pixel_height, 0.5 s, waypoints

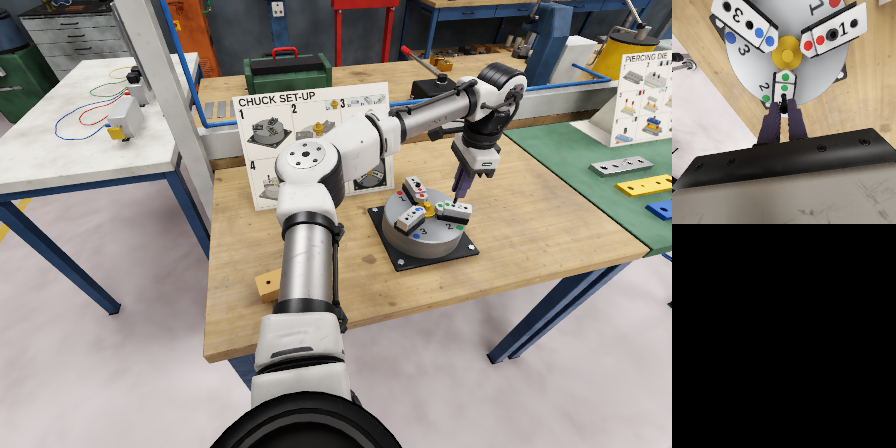R 278 422 516, 0 100 0, -5 0 100, 12. Base. Head -14 46. Camera 578, 0 72 70, 100 0 0

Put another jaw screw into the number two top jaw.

R457191148500500500489 B500500500
